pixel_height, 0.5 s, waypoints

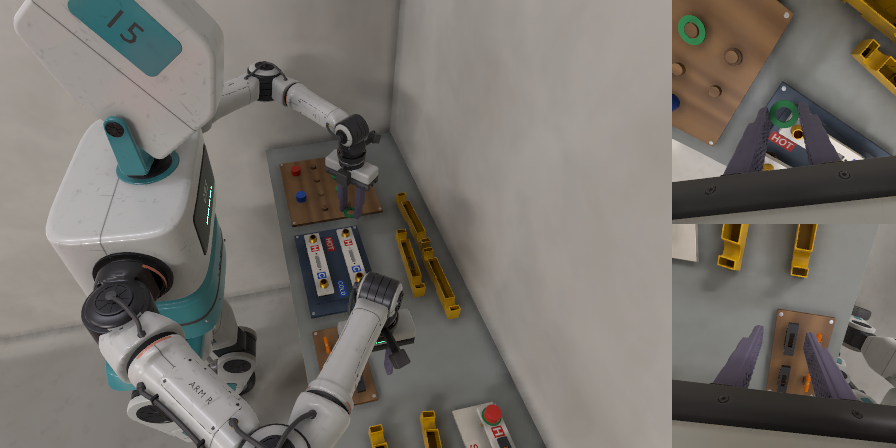R 59 883 434, 0 100 0, -98 0 -22, 53. L 26 908 905, 0 100 1, 82 0 -58, 37. Base. Camera 991, -1 73 68, 100 2 0

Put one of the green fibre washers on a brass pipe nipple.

R372369108500500500500 L356248082500500500463 B500500500
